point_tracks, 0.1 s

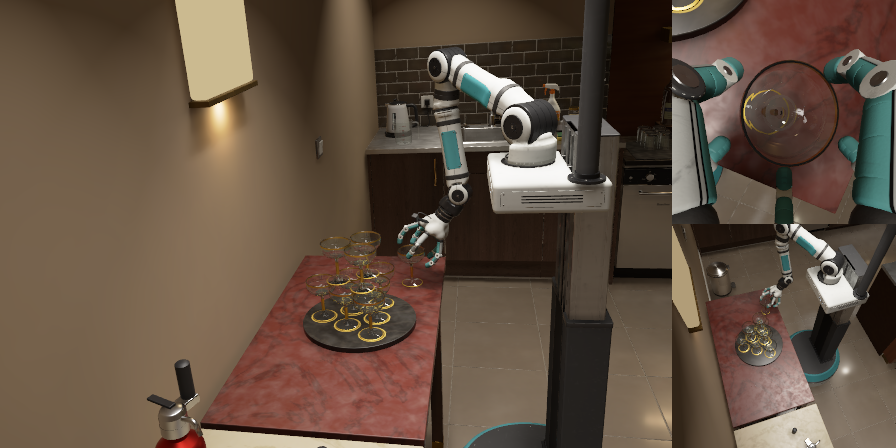R 274 92 2085, -51 76 41, 46 -17 87, 112, tips 0 -64 147, 61 -20 146, 38 52 147, -37 52 147, -60 -19 147. Camera 954, -8 -93 -35
0: (435.9, 223.4, 2.035)
1: (408.7, 254.2, 2.027)
2: (422.1, 246.2, 2.142)
3: (0.000, -0.064, 0.147)
4: (0.061, -0.020, 0.146)
5: (0.038, 0.052, 0.147)
6: (-0.037, 0.052, 0.147)
7: (-0.060, -0.019, 0.147)

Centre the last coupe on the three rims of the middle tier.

0: (435.5, 227.1, 2.040)
1: (408.3, 257.8, 2.032)
2: (421.8, 249.6, 2.147)
4: (0.060, -0.020, 0.147)
6: (-0.038, 0.052, 0.147)
7: (-0.060, -0.020, 0.147)
